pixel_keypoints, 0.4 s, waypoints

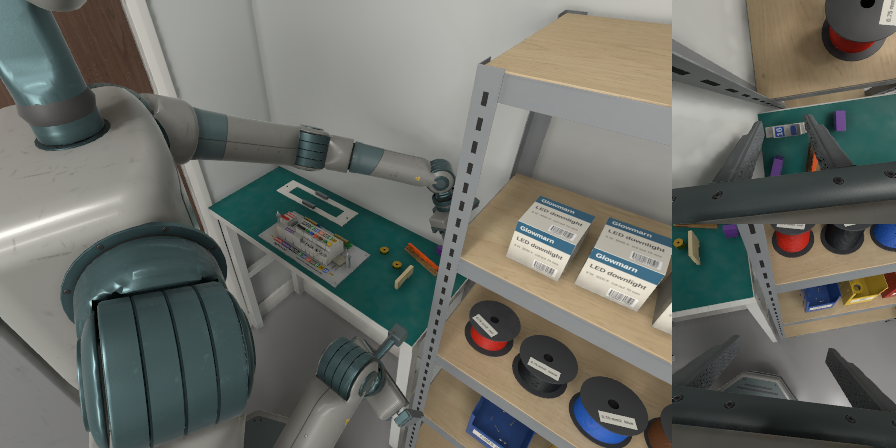R 117 322 766, 39 43 81, 51 63 -58, 128. L 362 79 1094, 39 77 50, -65 62 -45, 61. Base. Camera 883, -5 -75 -66

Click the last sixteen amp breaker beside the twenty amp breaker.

R539729500 L614499512616561512630533512 B500500500
